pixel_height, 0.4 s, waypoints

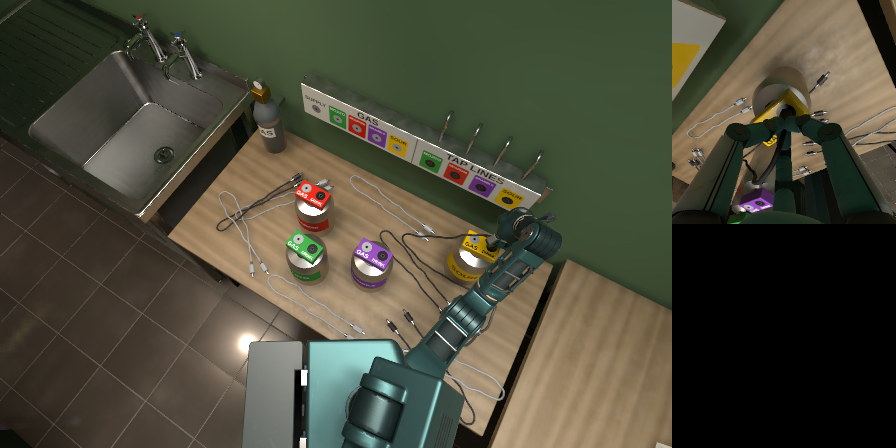R 425 1033 402, -6 100 8, -21 6 -98, 3, tips 0 -8 152, 8 5 152, -10 6 153. Base. Camera 1293, -2 91 41, 100 2 0

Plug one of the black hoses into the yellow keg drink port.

R493244230499500502497t500506497i492496496m511493495 B500500500
